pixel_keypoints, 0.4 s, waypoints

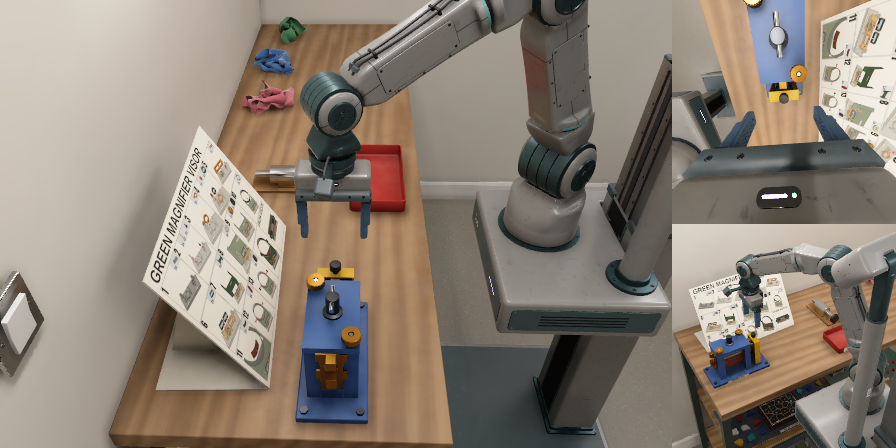R -3 8 904, 2 76 65, -100 -1 4, 84. Base. Camera 1684, -2 -76 -65

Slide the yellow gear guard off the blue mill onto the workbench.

R498516602 B500500500
